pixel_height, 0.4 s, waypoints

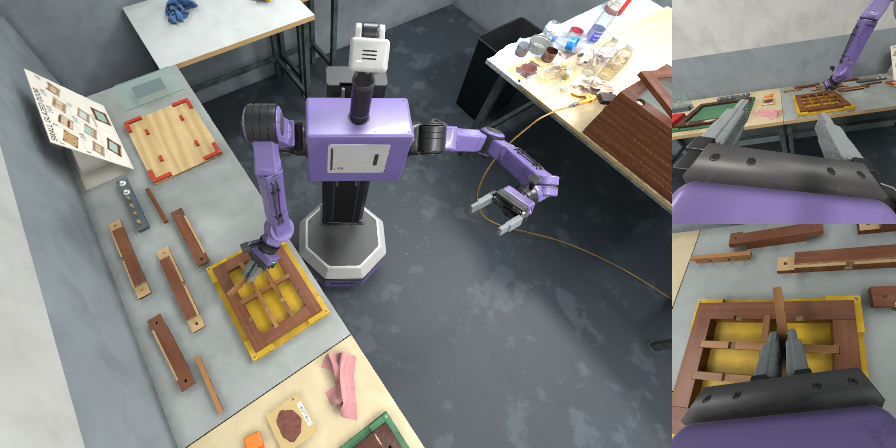R -248 1086 365, -50 71 -50, -70 0 71, 13. L 458 835 456, -86 7 -50, -46 30 83, 94. Base. Camera 1179, 3 89 46, 100 -3 0

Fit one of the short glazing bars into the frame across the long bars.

R255270068500522500487 L487218344 B500500500
